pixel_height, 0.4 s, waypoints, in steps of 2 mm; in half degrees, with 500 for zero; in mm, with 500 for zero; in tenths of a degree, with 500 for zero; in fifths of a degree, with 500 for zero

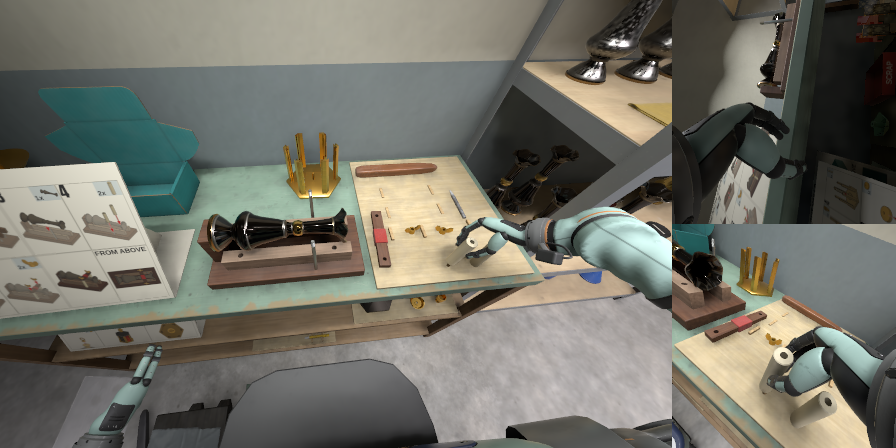R 294 425 247, -40 91 -12, -28 0 96, 16, tips 13 24 104, 18 54 105, 3 51 104. L -386 562 46, -31 50 81, -53 61 -59, 44, tips 13 -10 104, 17 -67 105, 3 -67 105. Base. Head -6 44. Camera 1321, 1 81 59, 100 -2 0

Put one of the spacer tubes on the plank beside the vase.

R447224478500500500485t502515496i499491497m501496499 L148360379500501499500t499501500 B500501500
